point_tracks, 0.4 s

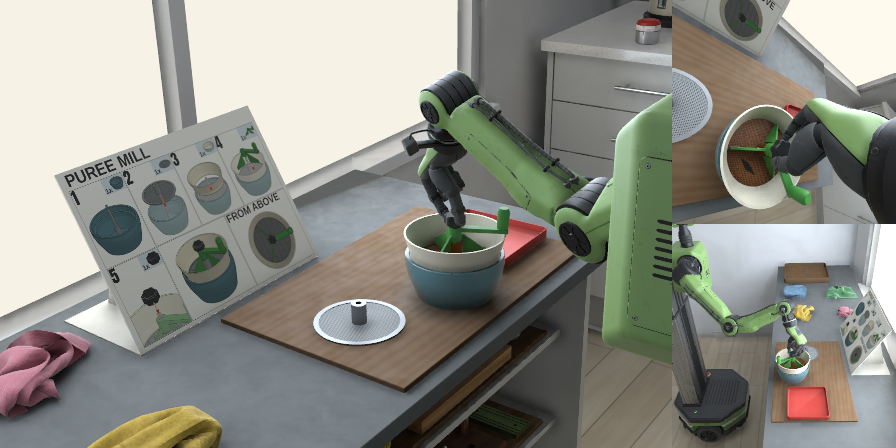R 187 -13 1562, 37 89 26, -34 -13 93, 14, tips 16 27 125, 16 67 125, 7 44 65, -10 41 57. Base. Camera 764, -5 -92 -40
0: (426.3, 146.1, 1.531)
1: (457.2, 216.1, 1.546)
2: (447.7, 213.6, 1.578)
3: (0.016, 0.027, 0.125)
4: (0.016, 0.067, 0.125)
5: (0.007, 0.044, 0.065)
6: (-0.010, 0.041, 0.057)
base: (0.000, 0.000, 0.000)

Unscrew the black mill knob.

0: (415.9, 164.3, 1.493)
1: (456.6, 215.3, 1.554)
2: (446.3, 215.5, 1.567)
3: (0.017, 0.047, 0.119)
4: (0.018, 0.050, 0.119)
5: (0.007, 0.045, 0.063)
6: (-0.010, 0.042, 0.057)
